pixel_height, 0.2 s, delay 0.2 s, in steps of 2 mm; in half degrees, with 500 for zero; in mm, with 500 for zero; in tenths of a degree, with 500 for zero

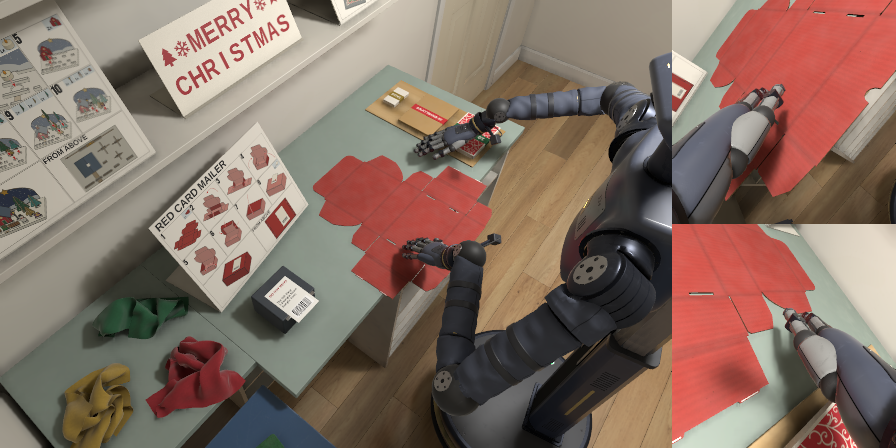R 359 1153 1143, -8 100 -3, -100 -7 4, 30, tips 55 104 74, 27 143 96, 5 154 102, -18 145 97, -40 124 85. L 267 1149 721, 3 100 -5, 52 -6 -85, 30, tips 55 -104 74, 27 -144 96, 5 -154 102, -18 -145 97, -39 -119 90. Base. Camera 2033, 0 79 61, 100 0 0

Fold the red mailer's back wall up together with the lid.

R432152432500469519499t500500500m500499501r500500500l500500501 L460269436505509503500t501500500i500500500m500501501r500500500l499496495 B500500500
